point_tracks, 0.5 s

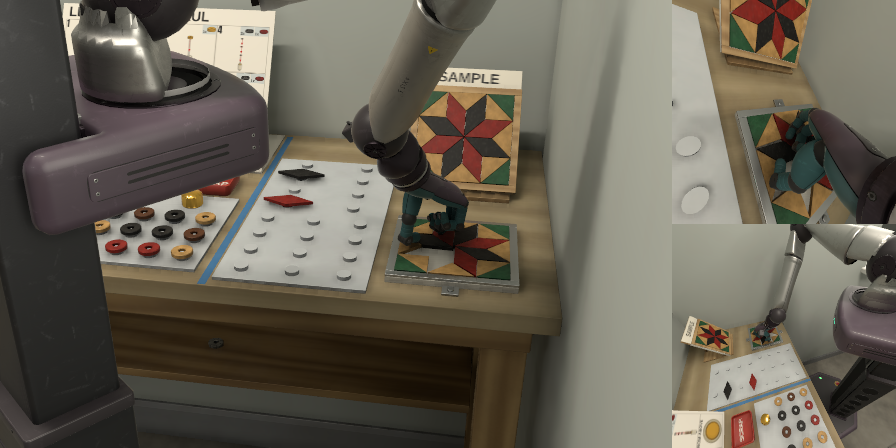R 143 26 1250, -1 89 45, 83 -24 50, 21, tips 17 22 106, 17 72 107, 6 43 74, -10 41 65, -22 40 59. Base. Camera 608, 0 -89 -46
0: (433.1, 167.6, 1.196)
1: (417.5, 243.2, 1.240)
2: (438.2, 236.5, 1.261)
3: (0.017, 0.022, 0.106)
4: (0.017, 0.072, 0.107)
5: (0.006, 0.043, 0.074)
6: (-0.010, 0.041, 0.065)
7: (-0.022, 0.040, 0.059)
base: (0.000, 0.000, 0.000)

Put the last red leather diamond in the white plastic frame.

0: (429.2, 168.6, 1.192)
1: (413.7, 244.4, 1.236)
2: (434.6, 237.7, 1.256)
6: (-0.010, 0.041, 0.066)
7: (-0.021, 0.039, 0.060)
